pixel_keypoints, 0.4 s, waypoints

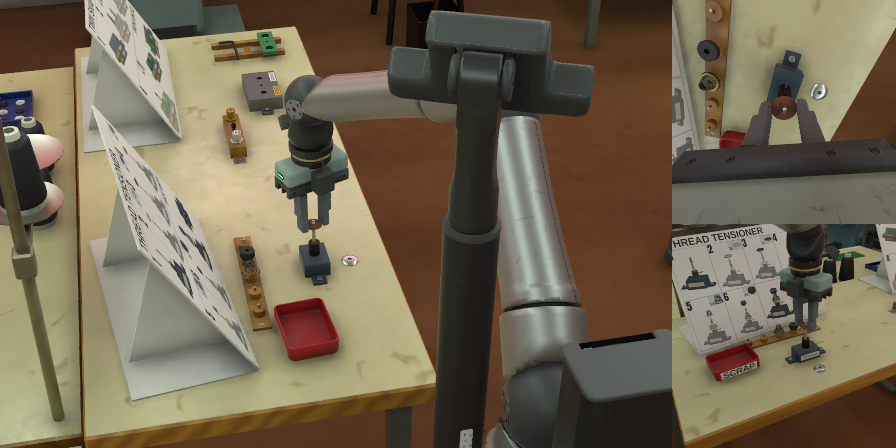R -37 -6 1833, 1 82 58, 84 -32 43, 29. Camera 1143, -2 -82 -57

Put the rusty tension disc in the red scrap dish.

R472392477470490481480484474
